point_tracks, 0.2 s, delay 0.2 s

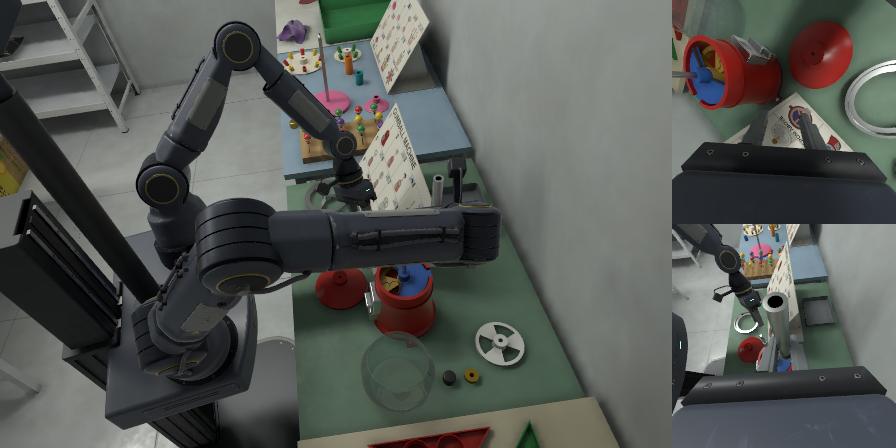R 184 -21 828, -1 -15 99, 99 -14 -1, 16. L 74 4 1158, 29 88 38, -57 -16 81, 45. Base. Camera 1050, -10 -65 -75
0: (452.2, 221.0, 0.709)
1: (425.0, 212.8, 0.828)
2: (444.2, 210.1, 0.828)
10: (350.5, 182.2, 1.112)
11: (355.9, 222.5, 1.185)
12: (371.6, 226.7, 1.132)
base: (0.000, 0.000, 0.000)

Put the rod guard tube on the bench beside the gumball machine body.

0: (479.7, 266.3, 0.743)
1: (454.1, 251.5, 0.862)
2: (464.4, 250.1, 0.862)
10: (356.5, 183.4, 1.077)
11: (361.6, 231.7, 1.118)
12: (385.5, 225.7, 1.088)
base: (0.000, 0.000, 0.001)
